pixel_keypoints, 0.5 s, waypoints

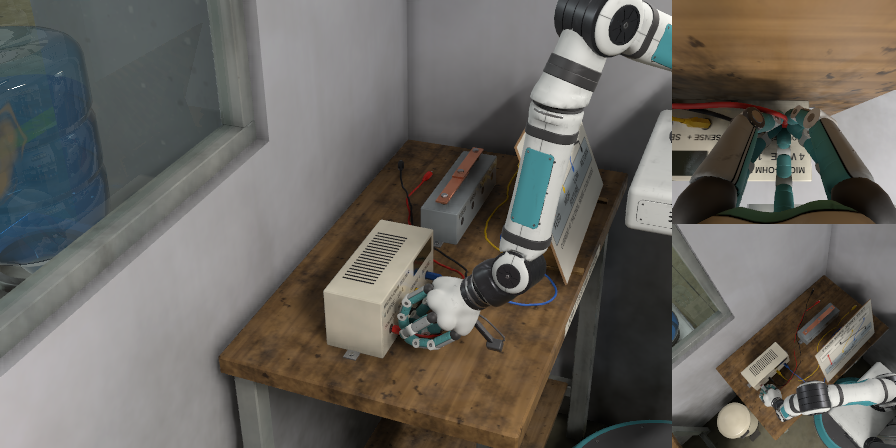R 130 184 1674, -63 45 63, -77 -32 -55, 8, tips 0 -12 147, 13 -3 147, 7 9 146, -7 10 144, -9 -4 147. Base. Camera 1069, -5 -86 -51

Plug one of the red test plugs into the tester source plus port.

R614613503573657504558650502t500522485i469509477m482477479r513481484l528511477
